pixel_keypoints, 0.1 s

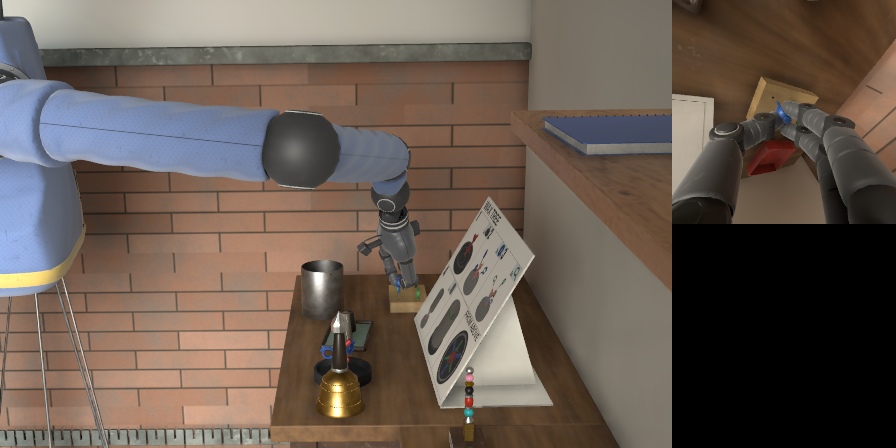R 142 116 2115, 14 67 73, -37 -65 67, 0, tips 0 -9 176, 15 5 178, -15 5 178. Base. Camera 721, -1 -97 -25

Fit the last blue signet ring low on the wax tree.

R559509495566570495563560495t500503499i500498499m500499500 B500500500
